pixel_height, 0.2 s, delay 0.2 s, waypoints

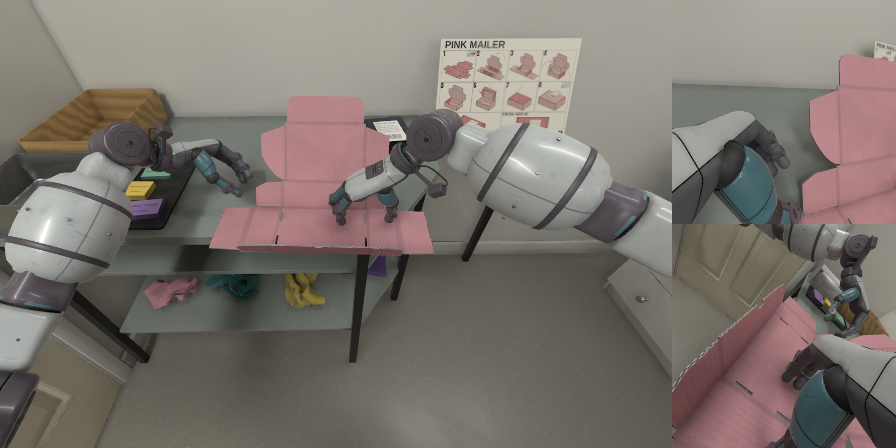R 69 501 515, 4 98 18, -100 3 5, 90, tips 21 3 153, 30 113 155, 6 113 155. L -238 469 605, 65 75 -8, -8 -4 -100, 48, tips 21 -24 153, 30 -92 155, 5 -92 155. Base. Head 0 46. Camera 528, 0 71 70, 100 0 0

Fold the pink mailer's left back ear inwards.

R365220011500500494497t500500500i502494501m500500500 L256191040500498500499t500500500i500500500m500500500 B500499500 E500499
